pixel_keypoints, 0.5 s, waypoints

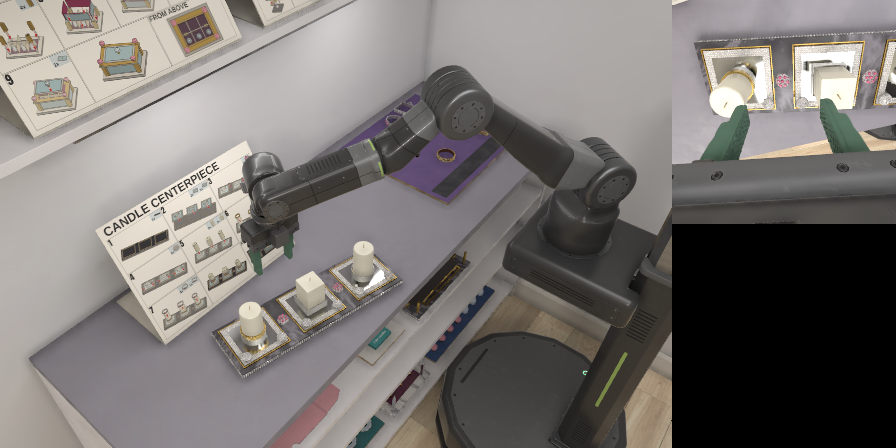R -132 77 1253, 0 73 68, 78 -43 46, 66. Base. Camera 1107, -1 -73 -68

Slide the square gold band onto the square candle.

R496424599482498593509472593 B500500500
